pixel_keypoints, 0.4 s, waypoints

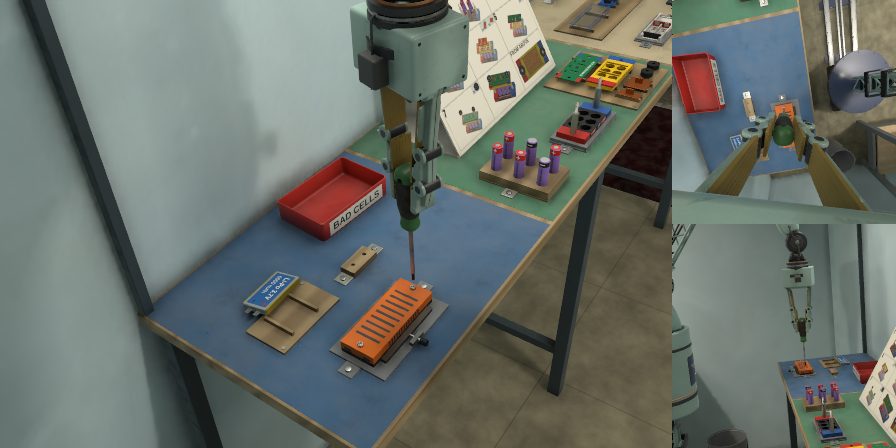R 100 -50 930, 9 77 63, 55 49 -67, 32. Base. Camera 771, -8 -77 -63

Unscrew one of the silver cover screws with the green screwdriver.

R572333506569444494578455517 B500500500
